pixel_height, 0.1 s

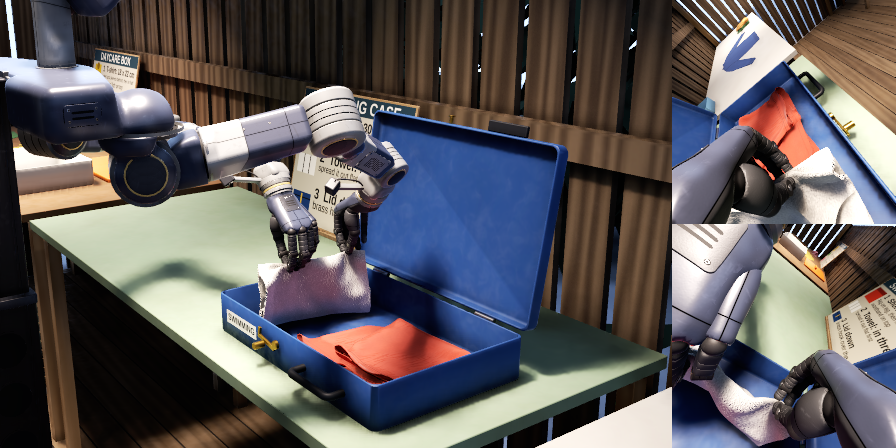R 19 555 1714, -3 100 5, -47 -5 88, 0, tips 16 42 122, 20 58 125, 3 57 124, -13 53 121, -28 55 110. L -101 556 1628, -2 100 4, -60 -5 80, 3, tips 16 -43 122, 20 -61 126, 4 -60 125, -12 -54 122, -28 -56 109. Base. Camera 716, 0 28 96, 100 1 0

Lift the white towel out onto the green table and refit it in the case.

R346241175499500499499t502520490i500485494m501494497r500500500l500500500 L286257171499500500497t502481491i500518493m500508496r499500500l500500500 B500500500
